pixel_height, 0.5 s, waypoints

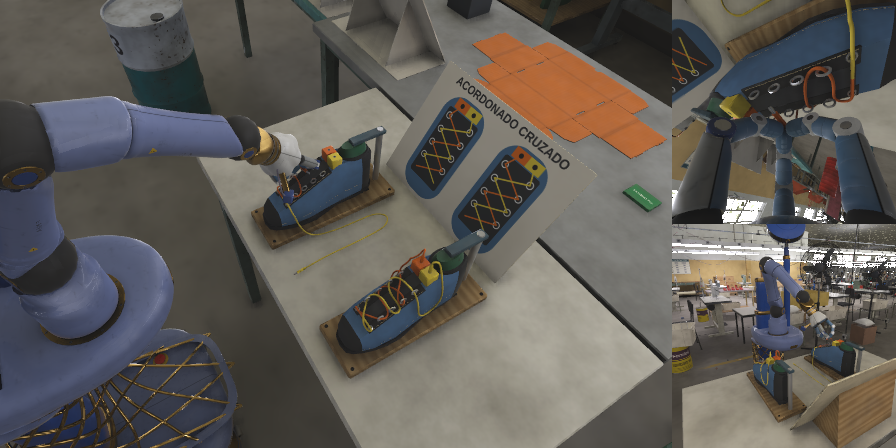R -76 700 704, 34 77 54, -92 15 37, 1, tips 0 -10 132, 10 6 133, -4 2 133. Base. Camera 856, 0 79 61, 100 0 0

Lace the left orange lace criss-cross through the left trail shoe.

R300166144500501500499t500502499i497498498m504498497 B500500500
